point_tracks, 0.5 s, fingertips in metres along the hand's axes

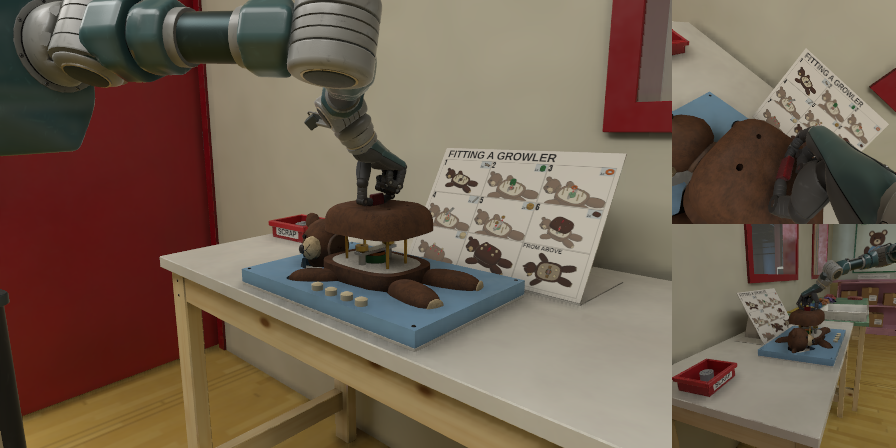R 83 -35 1003, 4 97 23, 74 -18 64, 16, tips 17 25 107, 18 68 108, 6 45 63, -10 43 56, -22 42 51. Base. Camera 308, -2 -98 -20
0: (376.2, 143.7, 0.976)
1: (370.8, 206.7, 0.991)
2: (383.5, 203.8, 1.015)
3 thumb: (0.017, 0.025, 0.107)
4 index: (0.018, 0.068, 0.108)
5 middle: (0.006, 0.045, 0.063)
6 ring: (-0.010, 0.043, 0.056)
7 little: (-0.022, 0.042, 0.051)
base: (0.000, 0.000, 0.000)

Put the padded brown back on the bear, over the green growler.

0: (375.1, 144.1, 0.973)
1: (371.9, 206.6, 0.994)
2: (379.5, 204.9, 1.008)
3 thumb: (0.017, 0.029, 0.105)
4 index: (0.018, 0.061, 0.106)
base: (0.000, 0.000, 0.001)
